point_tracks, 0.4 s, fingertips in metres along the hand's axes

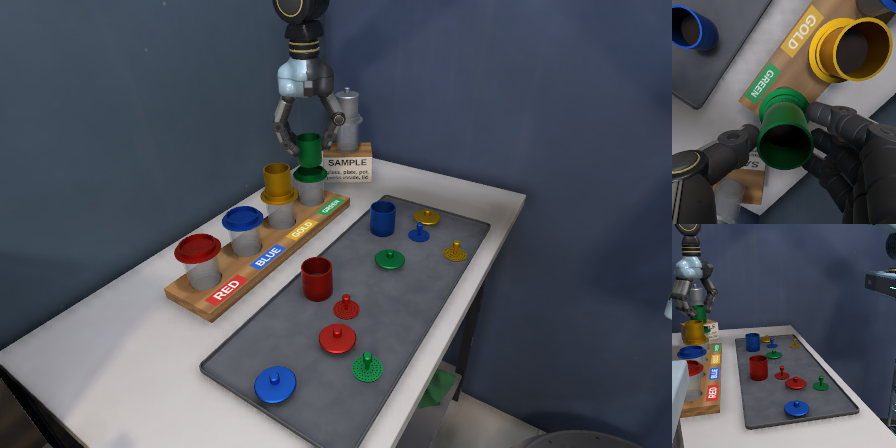R -59 -183 922, 2 84 55, -100 5 -4, 50, tips 0 -37 176, 30 30 177, 0 37 179, -30 31 178. Camera 530, -2 -83 -55
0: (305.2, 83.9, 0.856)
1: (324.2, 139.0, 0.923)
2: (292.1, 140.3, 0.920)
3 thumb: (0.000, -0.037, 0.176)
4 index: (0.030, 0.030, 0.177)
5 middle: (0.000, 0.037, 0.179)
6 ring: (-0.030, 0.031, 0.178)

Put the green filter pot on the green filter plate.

0: (304.9, 85.7, 0.858)
1: (320.3, 140.7, 0.926)
2: (295.1, 141.5, 0.923)
3 thumb: (0.000, -0.032, 0.175)
4 index: (0.030, 0.030, 0.178)
5 middle: (0.000, 0.031, 0.177)
